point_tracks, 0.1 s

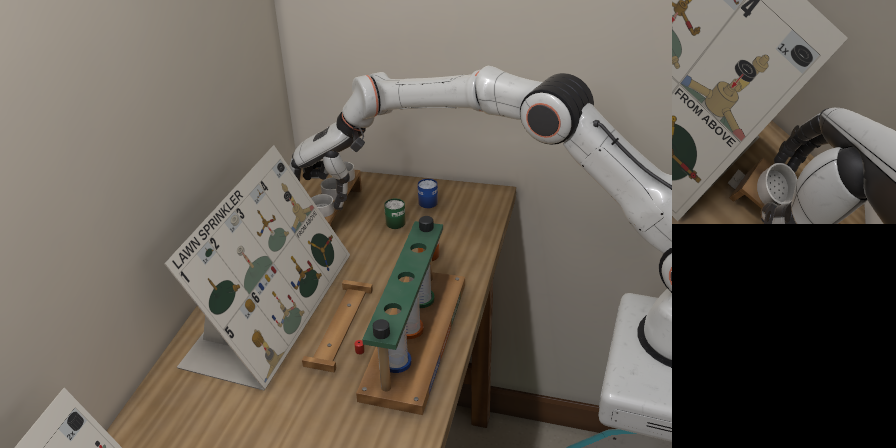R -33 -52 1769, 9 82 57, -97 -4 23, 54, tips 22 29 177, 34 103 178, 9 104 178, -14 57 94, -31 55 85. Base. Camera 1046, -9 -82 -57
0: (314.5, 154.9, 1.700)
1: (336.0, 201.0, 1.761)
2: (304.8, 199.8, 1.777)
3: (0.022, 0.029, 0.177)
4: (0.034, 0.103, 0.178)
5: (0.009, 0.104, 0.178)
6: (-0.014, 0.057, 0.094)
7: (-0.031, 0.055, 0.085)
base: (0.000, 0.000, 0.000)

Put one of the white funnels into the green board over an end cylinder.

0: (314.5, 154.9, 1.700)
1: (335.4, 201.0, 1.761)
2: (305.4, 199.8, 1.777)
4: (0.034, 0.101, 0.178)
5: (0.009, 0.101, 0.178)
6: (-0.015, 0.057, 0.094)
7: (-0.030, 0.055, 0.085)
